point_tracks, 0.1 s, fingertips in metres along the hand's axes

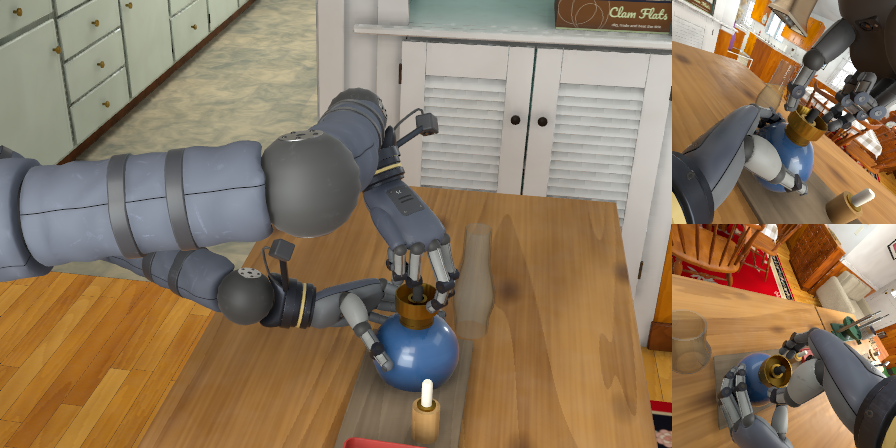R 101 79 1111, 0 89 46, 61 37 -70, 56, tips 15 11 124, 24 81 125, 6 83 125, -10 40 66, -22 39 59. L 99 143 1149, 76 56 -33, -62 47 -62, 96, tips 16 14 122, 22 -97 125, 4 -103 125, -12 -102 121, -28 -94 108. Base. Camera 719, 0 -89 -46
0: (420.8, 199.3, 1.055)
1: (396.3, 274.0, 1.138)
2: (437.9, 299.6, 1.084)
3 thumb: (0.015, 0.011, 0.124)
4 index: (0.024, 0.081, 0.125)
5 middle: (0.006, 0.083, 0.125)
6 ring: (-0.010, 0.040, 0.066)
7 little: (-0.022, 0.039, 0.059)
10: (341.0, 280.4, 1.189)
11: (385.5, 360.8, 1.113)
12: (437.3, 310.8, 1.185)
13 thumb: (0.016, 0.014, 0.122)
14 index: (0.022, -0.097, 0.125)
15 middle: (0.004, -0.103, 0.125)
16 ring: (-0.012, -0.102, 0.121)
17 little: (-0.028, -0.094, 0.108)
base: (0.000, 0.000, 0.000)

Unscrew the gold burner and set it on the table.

0: (420.5, 210.2, 1.062)
1: (401.6, 287.0, 1.137)
2: (431.6, 305.8, 1.098)
3 thumb: (0.015, 0.021, 0.124)
4 index: (0.024, 0.076, 0.125)
5 middle: (0.006, 0.076, 0.125)
6 ring: (-0.010, 0.040, 0.065)
10: (340.9, 281.7, 1.189)
11: (388.5, 359.3, 1.116)
12: (434.9, 314.3, 1.181)
13 thumb: (0.013, -0.027, 0.126)
14 index: (0.019, -0.071, 0.125)
15 middle: (0.005, -0.085, 0.125)
16 ring: (-0.011, -0.095, 0.122)
17 little: (-0.027, -0.092, 0.108)
